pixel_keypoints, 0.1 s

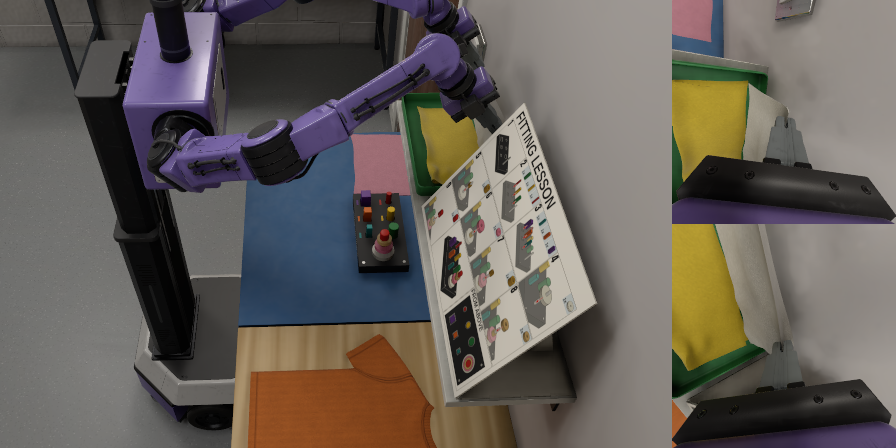R 308 -193 1320, 63 49 60, 77 -45 -45, 2. L 300 -345 1450, 63 49 61, 78 -44 -44, 2. Base. Camera 1367, 2 -66 -75

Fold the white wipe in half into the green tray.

R625295500652354499660347501 L609203500642255501635262499 B500500500
